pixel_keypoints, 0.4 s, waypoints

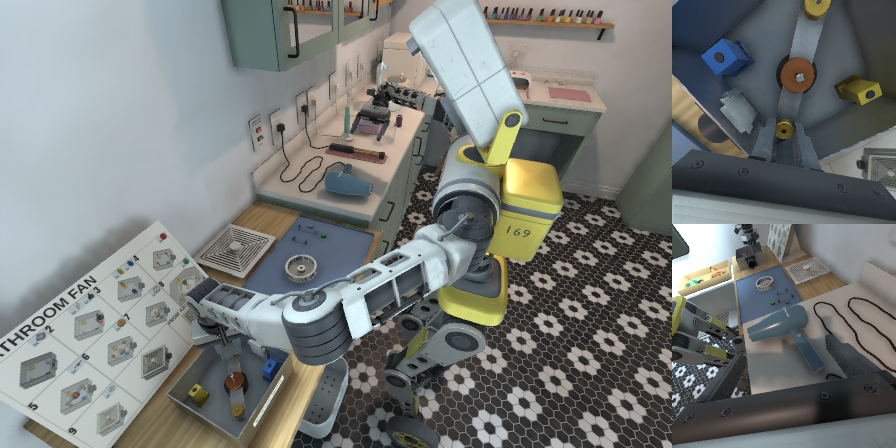R 119 -362 1255, -43 89 -16, -85 -34 41, 110. L -253 303 751, 0 76 65, -95 21 -25, 24. Base. Camera 773, 0 -76 -64

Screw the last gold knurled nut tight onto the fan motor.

R541328501543370500514359500 L383647505391688510399687499 B500500500
